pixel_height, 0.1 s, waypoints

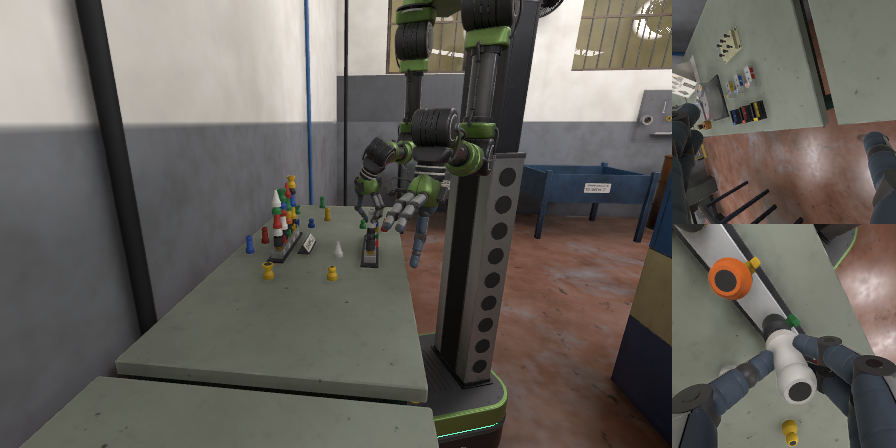R 121 329 1139, 13 99 -11, 80 -17 -58, 12, tips 0 -14 144, 12 15 146, -12 14 146. L 130 220 592, -41 70 -59, 40 72 57, 126, tips 0 75 145, 12 -74 147, -12 -74 147. Base. Camera 462, 0 29 96, 100 0 0

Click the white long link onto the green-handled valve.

R369225104500501501488t500521490i500481492m500482492 L405242242500501500500 B500500500
